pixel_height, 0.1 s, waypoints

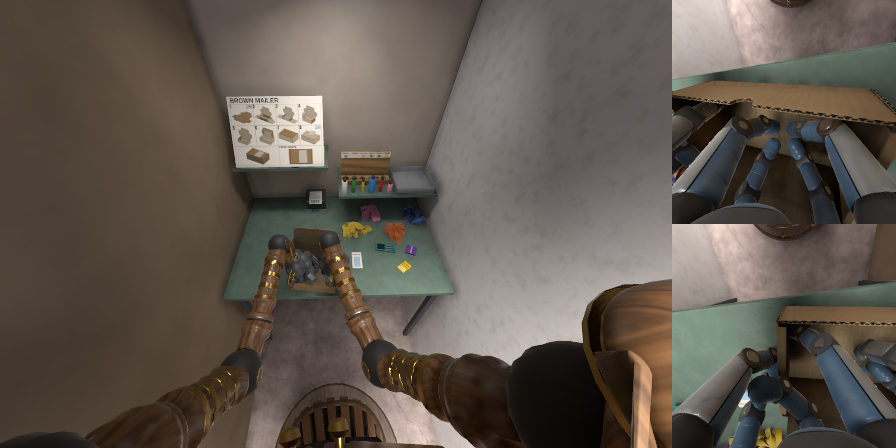R 5 937 530, 11 99 5, -63 3 78, 0, tips 0 -14 182, 40 -19 188, -1 -27 110, -15 -1 182. L -119 948 541, 34 94 8, -73 32 -60, 19, tips 0 18 177, 21 0 179, 0 -21 179, -21 0 179. Base. Head -8 47. Camera 973, 0 74 68, 100 0 0

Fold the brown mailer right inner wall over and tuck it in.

R336275036501499499500t500505498i492492497m506505512r502502499 L310276012499499499525t500525510i500500500m500500500r501500500 B500500499
